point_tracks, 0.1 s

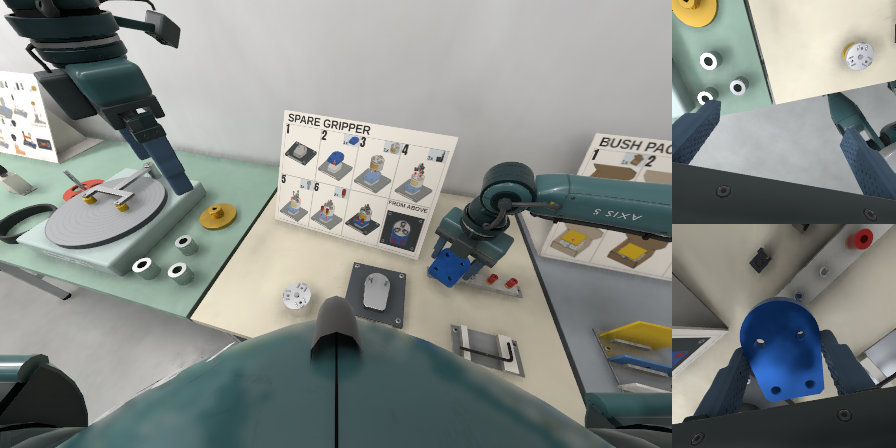R 252 85 487, 0 66 75, 69 55 -48, 63. L -239 -80 304, -2 67 74, 76 49 -43, 110. Base. Head 0 48. Camera 1347, 0 -67 -74
0: (477.1, 226.3, 0.397)
1: (433.8, 250.6, 0.507)
2: (469.4, 274.6, 0.467)
10: (88.8, 56.1, 0.215)
11: (181.4, 184.4, 0.276)
12: (140.6, 147.7, 0.332)
base: (0.000, 0.000, 0.000)
head: (0.002, 0.838)

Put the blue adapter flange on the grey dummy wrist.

0: (449.9, 231.3, 0.384)
1: (412.6, 259.6, 0.486)
2: (444.6, 276.0, 0.460)
10: (88.7, 56.5, 0.215)
11: (181.3, 184.6, 0.276)
12: (140.6, 147.9, 0.332)
head: (0.003, 0.838)
